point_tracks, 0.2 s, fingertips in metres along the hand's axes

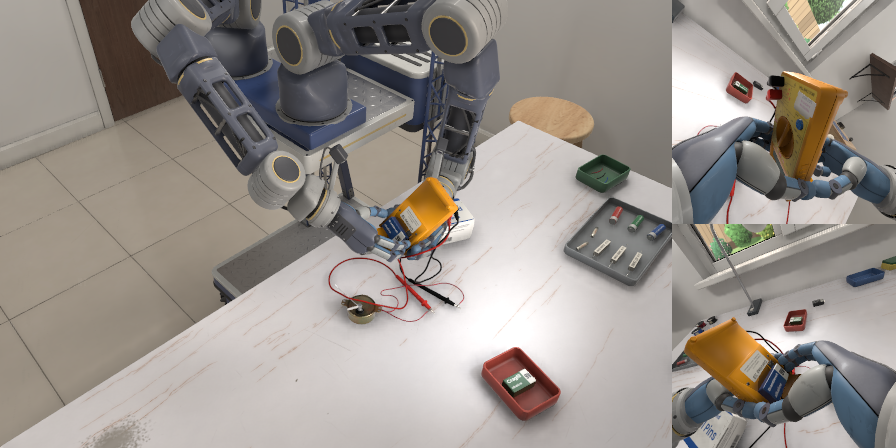R 94 10 991, 72 1 69, 42 78 -46, 57, tips 13 5 104, 20 74 105, 5 74 105, -9 34 55. L 114 10 1002, -86 30 -42, -48 -76 44, 67, tips 12 -2 104, 18 -83 106, 3 -79 106, -11 -79 103. Camera 791, -1 -76 -66
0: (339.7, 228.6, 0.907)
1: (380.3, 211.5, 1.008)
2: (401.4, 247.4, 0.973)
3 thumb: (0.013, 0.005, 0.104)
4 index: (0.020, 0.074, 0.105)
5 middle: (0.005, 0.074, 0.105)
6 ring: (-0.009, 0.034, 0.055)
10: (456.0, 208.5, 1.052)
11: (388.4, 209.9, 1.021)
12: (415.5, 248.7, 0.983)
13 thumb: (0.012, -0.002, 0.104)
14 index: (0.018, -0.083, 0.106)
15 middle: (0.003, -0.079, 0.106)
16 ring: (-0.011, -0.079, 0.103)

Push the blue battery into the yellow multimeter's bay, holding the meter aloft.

0: (337.3, 228.6, 0.904)
1: (377.3, 209.8, 1.006)
2: (400.5, 249.3, 0.968)
3 thumb: (0.015, -0.003, 0.104)
6 ring: (-0.009, 0.034, 0.056)
10: (455.7, 208.6, 1.051)
11: (390.4, 213.7, 1.016)
12: (412.9, 245.5, 0.985)
13 thumb: (0.017, -0.039, 0.098)
14 index: (0.017, -0.071, 0.108)
15 middle: (0.003, -0.067, 0.105)
16 ring: (-0.011, -0.072, 0.104)
